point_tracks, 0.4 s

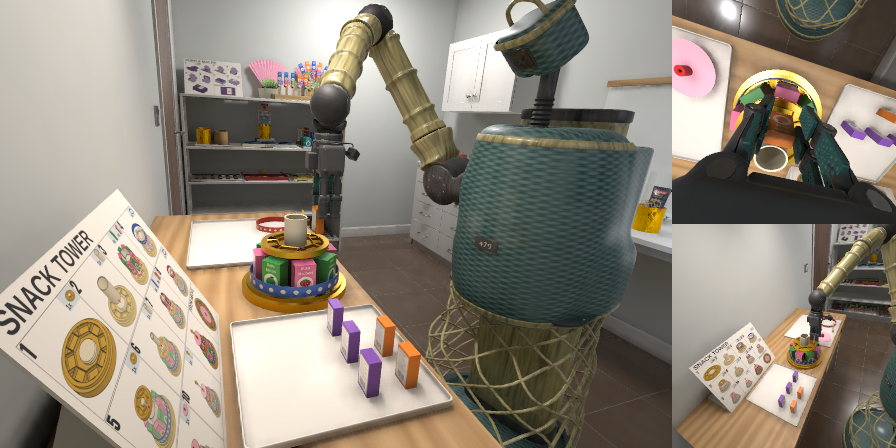R -24 -36 846, -5 96 29, 33 29 -90, 35. Camera 400, 5 -96 -29
0: (327.1, 155.8, 0.812)
1: (321.4, 204.7, 0.871)
2: (328.5, 210.6, 0.821)

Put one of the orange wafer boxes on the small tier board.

0: (326.8, 166.6, 0.817)
1: (321.2, 214.5, 0.876)
2: (328.1, 220.8, 0.828)
